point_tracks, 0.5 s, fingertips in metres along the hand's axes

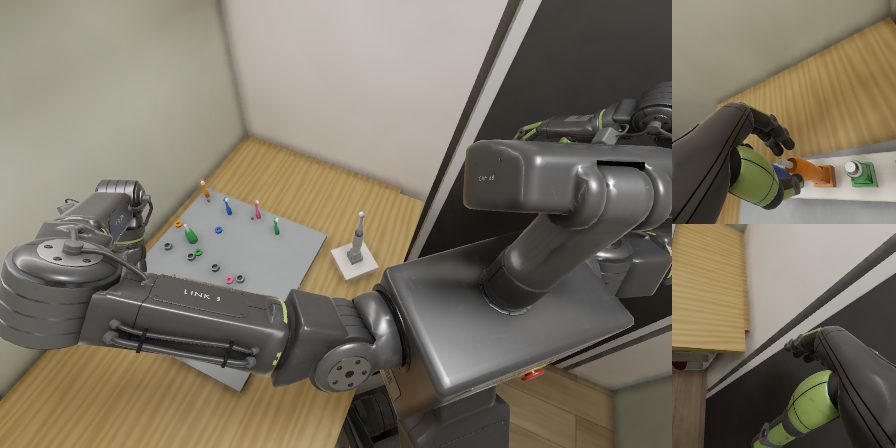R 434 -132 735, -4 58 81, -57 -68 46, 96, tips 15 -12 123, 21 106 124, 4 106 125, -13 107 122, -28 104 102. L -409 151 690, -5 58 81, 8 -81 58, 29, tips 17 -25 124, 24 -68 125, 6 -69 125, -10 -41 60, -22 -40 55. Base. Camera 848, 5 -58 -81
0: (568.2, 116.0, 0.637)
1: (558.1, 178.9, 0.708)
2: (513.1, 146.8, 0.761)
3 thumb: (0.015, -0.012, 0.123)
4 index: (0.021, 0.106, 0.124)
5 middle: (0.004, 0.106, 0.125)
6 ring: (-0.013, 0.107, 0.122)
7 little: (-0.028, 0.104, 0.102)
10: (104.9, 269.8, 0.592)
11: (139.6, 286.2, 0.704)
12: (129.5, 308.6, 0.676)
13 thumb: (0.017, -0.025, 0.124)
14 index: (0.024, -0.068, 0.125)
15 middle: (0.006, -0.069, 0.125)
16 ring: (-0.010, -0.041, 0.060)
17 little: (-0.022, -0.040, 0.055)
base: (0.000, 0.000, 0.000)

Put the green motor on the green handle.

0: (568.9, 116.3, 0.637)
1: (558.6, 179.1, 0.708)
2: (513.6, 146.9, 0.761)
10: (65.1, 232.5, 0.496)
11: (112.5, 258.5, 0.608)
12: (99.4, 283.1, 0.580)
13 thumb: (0.015, -0.025, 0.124)
15 middle: (0.007, -0.069, 0.125)
16 ring: (-0.010, -0.041, 0.066)
17 little: (-0.022, -0.040, 0.058)
